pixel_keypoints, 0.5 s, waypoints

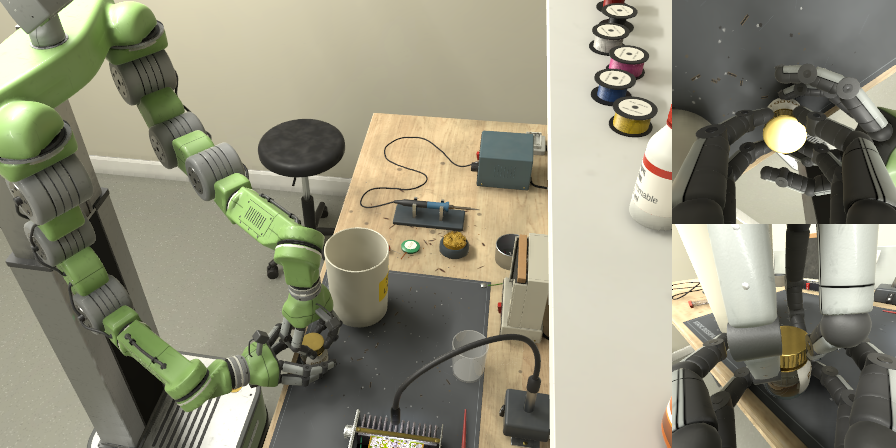R -43 248 1364, 87 -18 46, 47 56 -68, 106, tips 18 -62 147, 18 60 147, -18 33 148, -18 -30 148. L -45 233 1348, 7 76 64, -79 44 -42, 18, tips 22 16 144, 18 -18 144, -18 -18 143, -18 21 145. Camera 1119, -6 -75 -66

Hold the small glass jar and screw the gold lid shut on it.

R421710498462652500492720498t500497500i500503500m500503500r500497500 L471614500472681502481671498t496478489i500534483m500533484r500463481
